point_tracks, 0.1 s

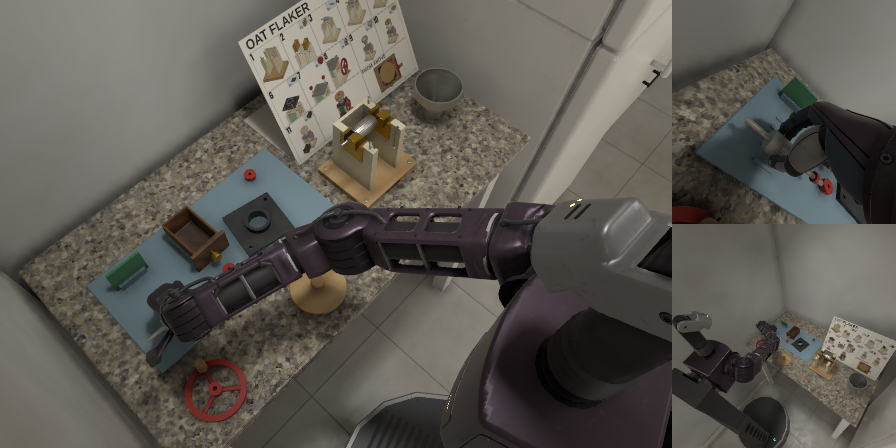R -296 173 985, 0 50 87, -72 -60 34, 24, tips 13 21 104, 20 57 105, 6 58 105, -8 35 48, -18 34 44. Base. Camera 1001, 0 -50 -87
0: (153.4, 292.5, 0.880)
1: (179.8, 326.1, 0.977)
2: (165.0, 310.1, 0.992)
3: (0.013, 0.021, 0.104)
4: (0.020, 0.057, 0.105)
5: (0.006, 0.058, 0.105)
6: (-0.008, 0.035, 0.048)
7: (-0.018, 0.034, 0.044)
base: (0.000, 0.000, 0.000)

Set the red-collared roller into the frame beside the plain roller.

0: (150.8, 288.7, 0.867)
1: (175.4, 320.3, 0.966)
2: (165.6, 309.7, 0.976)
3: (0.015, 0.047, 0.095)
4: (0.018, 0.043, 0.101)
5: (0.005, 0.045, 0.100)
7: (-0.018, 0.035, 0.043)
